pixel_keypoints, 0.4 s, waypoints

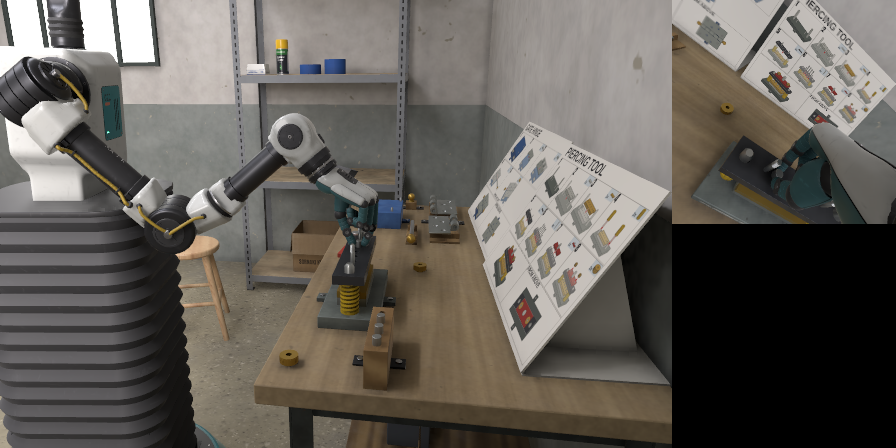R 41 28 967, 5 96 28, 98 0 -18, 1, tips 15 35 124, 16 59 126, 7 44 68, -10 42 60, -21 40 55. Base. Camera 411, -1 -96 -28

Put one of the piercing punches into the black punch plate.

R519426500514521501529521500t500495500i500506500m500500499l501500499 B499500500
